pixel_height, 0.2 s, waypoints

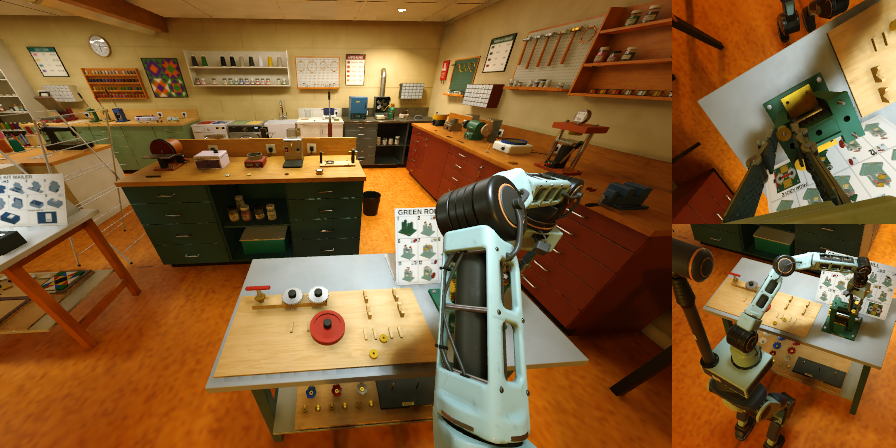R 505 488 478, 0 100 0, -99 -1 17, 25. Base. Camera 678, 0 54 84, 100 0 0

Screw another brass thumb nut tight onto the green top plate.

R505276190500499500507 B500500500
